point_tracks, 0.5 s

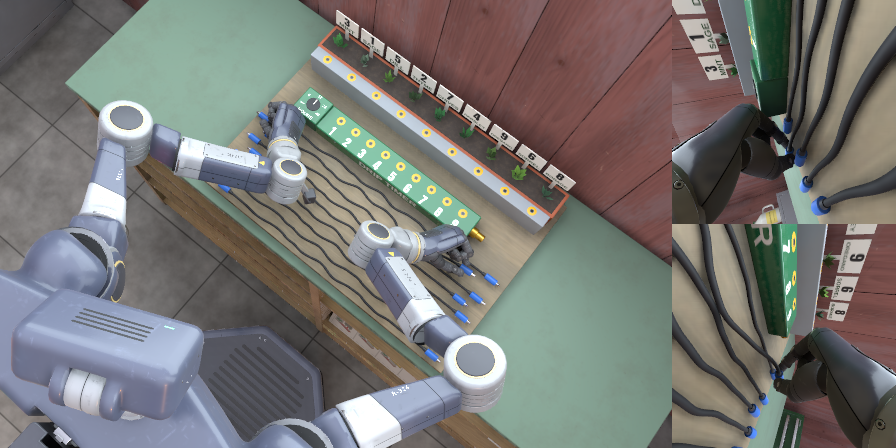R 249 83 1341, 59 64 48, 63 -75 21, 0, tips 13 36 125, 17 58 126, 6 44 65, -10 42 58, -22 41 53. L -144 -224 1449, -62 -32 71, -63 74 -22, 1, tips 15 -36 124, 17 -57 126, 7 -45 63, -10 -42 56, -22 -42 51. Base. Camera 1363, 1 -28 -96
0: (428.6, 226.2, 1.283)
1: (457.4, 268.9, 1.339)
2: (463.5, 261.1, 1.344)
3: (0.013, 0.036, 0.125)
4: (0.017, 0.058, 0.126)
5: (0.006, 0.044, 0.065)
6: (-0.010, 0.042, 0.058)
7: (-0.022, 0.041, 0.053)
10: (300.8, 131.5, 1.364)
11: (264.6, 122.1, 1.447)
12: (271.0, 115.2, 1.451)
13: (0.015, -0.036, 0.124)
14: (0.017, -0.057, 0.126)
15: (0.007, -0.045, 0.063)
16: (-0.010, -0.042, 0.056)
17: (-0.022, -0.042, 0.051)
base: (0.000, 0.000, 0.000)

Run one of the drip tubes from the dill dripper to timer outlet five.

0: (430.8, 211.4, 1.212)
1: (446.3, 250.7, 1.297)
2: (452.5, 242.8, 1.302)
3: (0.014, 0.047, 0.122)
4: (0.018, 0.048, 0.123)
6: (-0.010, 0.043, 0.058)
7: (-0.021, 0.041, 0.053)
10: (299.5, 109.3, 1.287)
11: (271.1, 112.7, 1.388)
12: (277.3, 105.7, 1.392)
13: (0.016, -0.045, 0.122)
14: (0.017, -0.048, 0.123)
16: (-0.010, -0.043, 0.056)
17: (-0.022, -0.042, 0.052)
